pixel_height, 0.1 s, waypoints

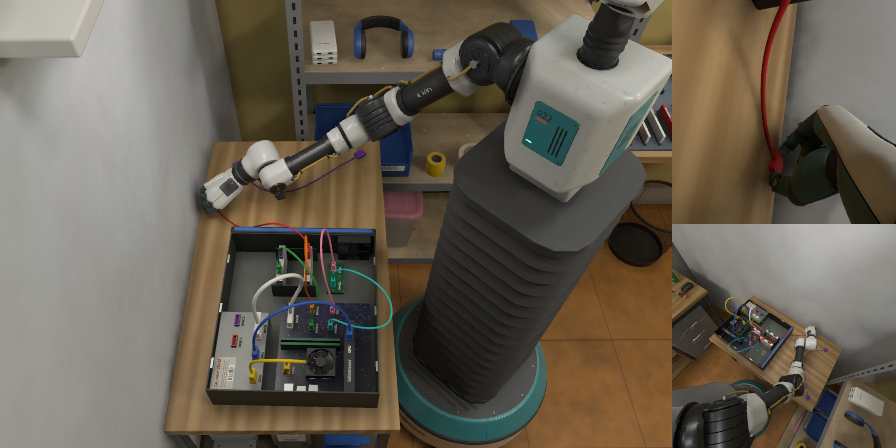R -344 1202 956, -58 74 34, -54 -3 -84, 9, tips 13 30 124, 15 65 126, 7 43 67, -10 40 59, -21 39 54. Base. Camera 1215, 0 81 59, 100 0 0

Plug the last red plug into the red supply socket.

R219197018500500500491t502510498i501489497m500500498r500501498l500500499 B500501500
